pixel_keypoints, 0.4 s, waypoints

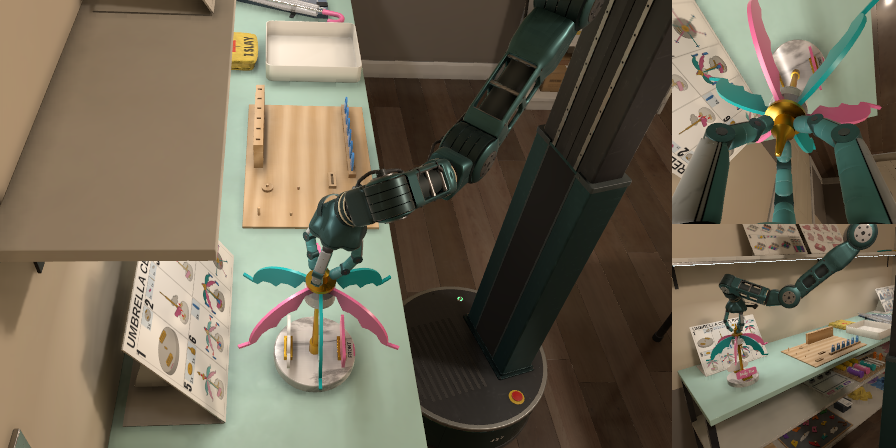R -24 85 1162, -26 73 64, 63 63 -46, 27, tips 0 -23 153, 19 11 152, -18 10 153. Base. Camera 1183, 7 -69 -72

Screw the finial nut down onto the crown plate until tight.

R494486509471565491500572511t500498499i503502500m497502500 B500500500
